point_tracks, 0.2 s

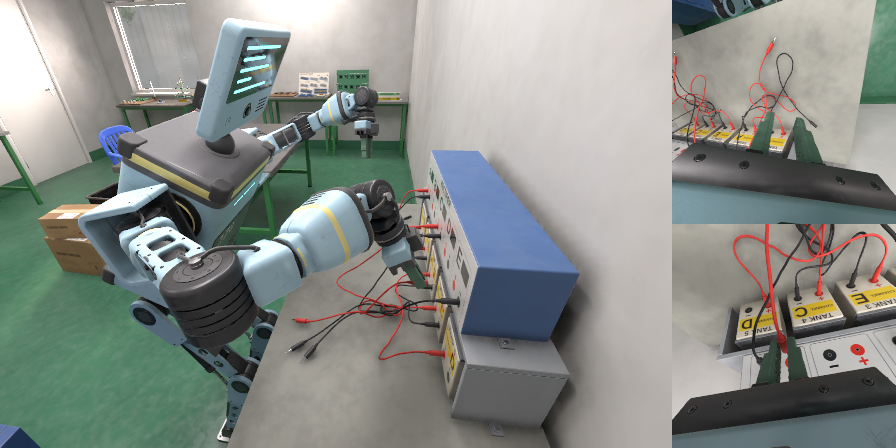R 172 115 643, 53 76 37, 13 -51 85, 11. L 117 -261 1178, 2 98 18, 50 -17 85, 28. Base. Camera 1444, -3 -86 -51
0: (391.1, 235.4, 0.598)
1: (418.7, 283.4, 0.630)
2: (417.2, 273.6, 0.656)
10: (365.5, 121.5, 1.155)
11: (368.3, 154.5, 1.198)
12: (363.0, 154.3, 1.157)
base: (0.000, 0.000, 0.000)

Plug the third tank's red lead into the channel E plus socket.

0: (394.7, 236.6, 0.598)
1: (421.9, 282.6, 0.634)
2: (420.9, 276.2, 0.651)
10: (365.5, 121.4, 1.155)
11: (368.2, 154.4, 1.197)
12: (363.0, 154.2, 1.157)
base: (0.000, 0.000, 0.001)
